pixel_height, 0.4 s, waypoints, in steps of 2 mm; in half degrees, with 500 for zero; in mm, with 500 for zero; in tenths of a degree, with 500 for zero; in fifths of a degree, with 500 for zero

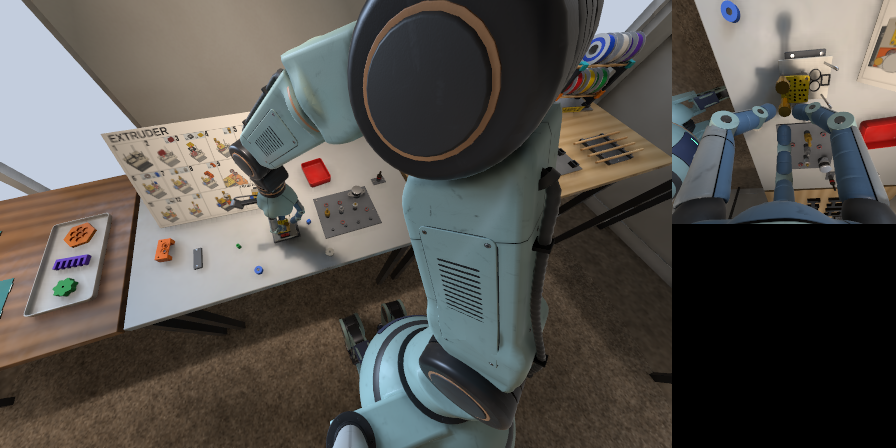R -140 543 309, 0 100 0, 29 0 96, 22, tips 0 -19 147, 16 10 146, -16 10 147. Base. Head -17 61. Camera 1450, 0 88 48, 100 0 0

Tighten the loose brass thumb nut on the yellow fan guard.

R285221450500440500501t500500500i500501500m500500500 B500500500
